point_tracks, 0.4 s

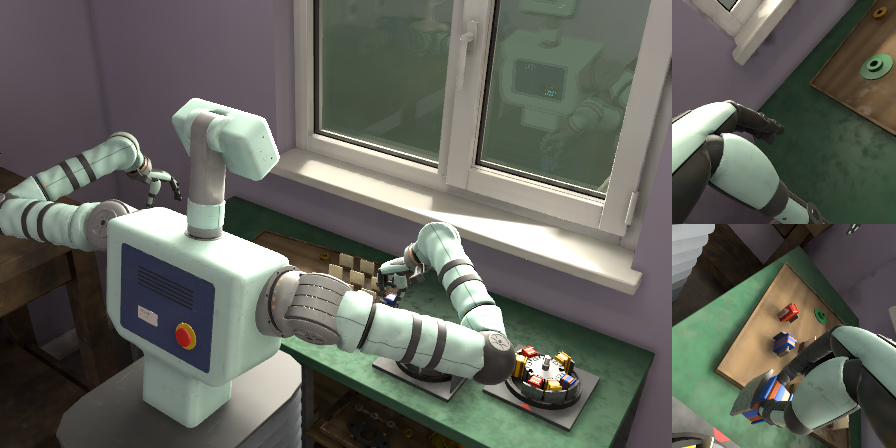R 120 162 1503, -2 87 49, -79 -32 53, 8, tips 13 25 104, 13 54 105, 5 37 54. L -440 -52 1746, -1 87 49, -58 39 -72, 81, tips 13 10 103, 18 -89 104, 3 -90 105. Base. Camera 1782, 1 -87 -49
0: (392.9, 250.3, 1.444)
1: (395.0, 299.0, 1.495)
2: (384.5, 294.2, 1.510)
3: (0.013, 0.025, 0.104)
4: (0.013, 0.054, 0.105)
5: (0.005, 0.037, 0.054)
10: (157.7, 159.7, 1.688)
11: (147.7, 210.2, 1.710)
12: (177.5, 195.8, 1.783)
13: (0.013, 0.010, 0.103)
14: (0.018, -0.089, 0.104)
15: (0.003, -0.090, 0.105)
base: (0.000, 0.000, 0.000)

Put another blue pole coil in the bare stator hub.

0: (436.1, 248.5, 1.396)
1: (434.9, 298.8, 1.448)
2: (428.0, 294.6, 1.461)
3: (0.015, 0.050, 0.093)
4: (0.017, 0.029, 0.094)
10: (157.8, 159.8, 1.688)
11: (147.7, 210.3, 1.710)
12: (177.5, 195.8, 1.782)
